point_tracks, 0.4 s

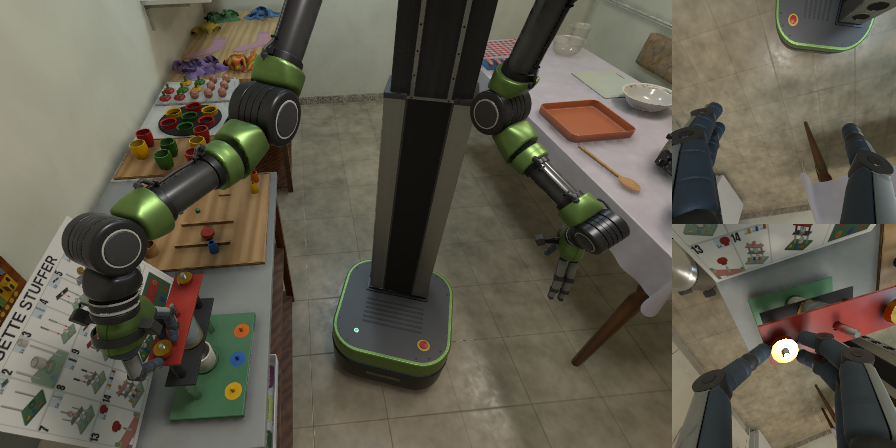R -294 208 617, 3 56 83, 9 -83 55, 28, tips 0 -23 145, 12 23 147, -12 21 147. L 573 127 973, 2 71 70, 25 -68 69, 126, tips 0 75 145, 12 -74 147, -12 -74 147. Base. Camera 809, -2 -71 -70
0: (123.6, 322.9, 0.518)
1: (154.9, 361.7, 0.604)
2: (165.1, 332.5, 0.630)
3: (0.000, -0.023, 0.145)
4: (0.012, 0.023, 0.147)
5: (-0.012, 0.021, 0.147)
10: (571.4, 240.4, 0.889)
11: (547.6, 250.8, 1.023)
12: (556.0, 293.6, 0.923)
13: (0.000, 0.075, 0.145)
14: (0.012, -0.074, 0.147)
15: (-0.012, -0.074, 0.147)
base: (0.000, 0.000, 0.000)

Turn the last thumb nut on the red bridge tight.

0: (142.3, 315.9, 0.524)
1: (171.7, 356.1, 0.609)
2: (151.2, 336.8, 0.624)
3: (0.000, -0.024, 0.145)
4: (0.012, 0.025, 0.147)
5: (-0.012, 0.023, 0.147)
10: (571.4, 240.3, 0.889)
11: (547.7, 250.8, 1.023)
12: (556.1, 293.5, 0.923)
base: (0.000, 0.000, 0.001)
